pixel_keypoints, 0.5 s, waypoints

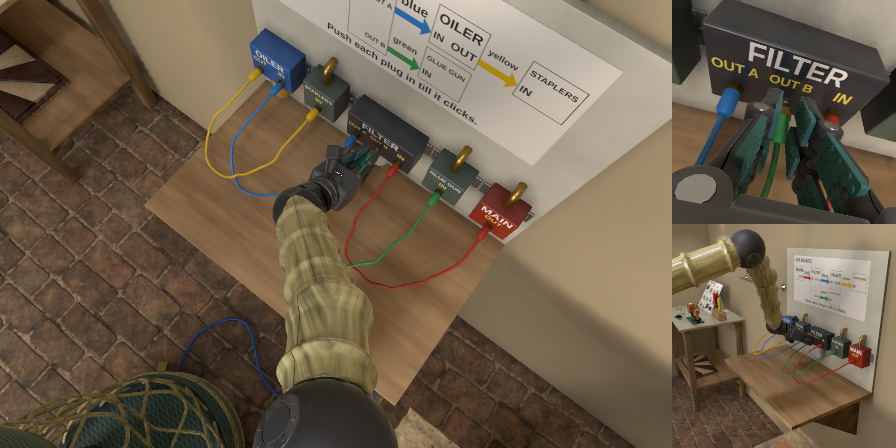R 58 -130 971, 53 -48 70, 78 60 -18, 15. Camera 1851, 3 -31 -95

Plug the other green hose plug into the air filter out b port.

R505428506530387504538395507
